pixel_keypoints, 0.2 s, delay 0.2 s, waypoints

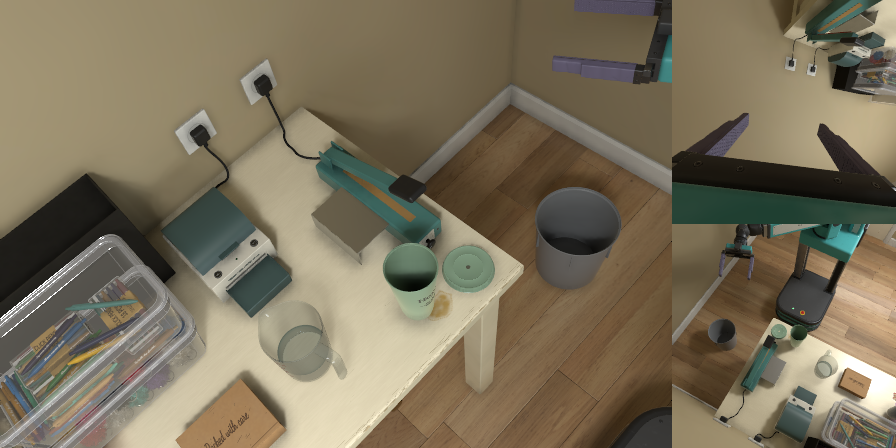R 377 -305 986, -87 -22 44, -41 82 -41, 128. Camera 1919, -19 -52 -83

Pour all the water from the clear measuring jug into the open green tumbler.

R776232489702178484687297507
